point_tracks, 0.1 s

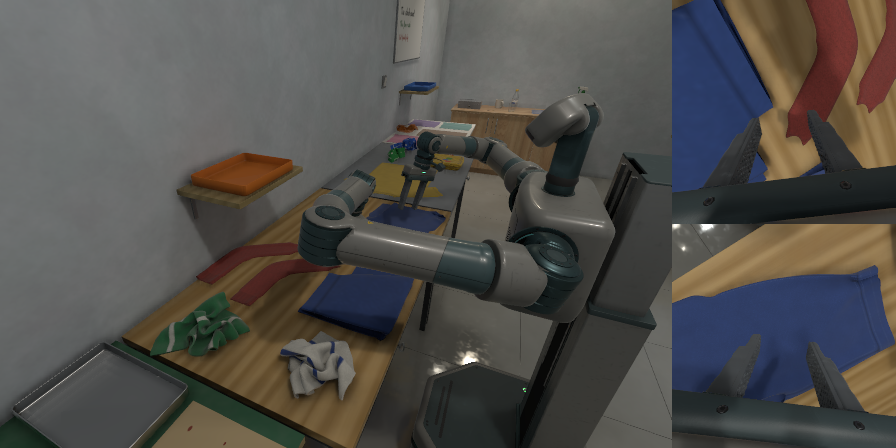R 288 -71 1379, -22 88 41, -87 1 -49, 60. L -5 83 1125, -29 75 60, -66 -61 44, 60. Base. Camera 1479, -1 -88 -48
0: (416.5, 177.0, 1.330)
1: (414.6, 205.3, 1.399)
2: (399.2, 205.0, 1.360)
10: (344.7, 220.8, 1.054)
11: (325.4, 240.7, 1.143)
12: (341.7, 256.4, 1.107)
base: (0.000, 0.000, 0.000)

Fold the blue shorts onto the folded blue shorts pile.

0: (416.9, 176.9, 1.329)
1: (414.9, 205.2, 1.398)
2: (399.5, 204.9, 1.359)
10: (345.2, 220.6, 1.053)
11: (325.8, 240.5, 1.142)
12: (342.1, 256.2, 1.106)
base: (0.006, 0.013, -0.004)
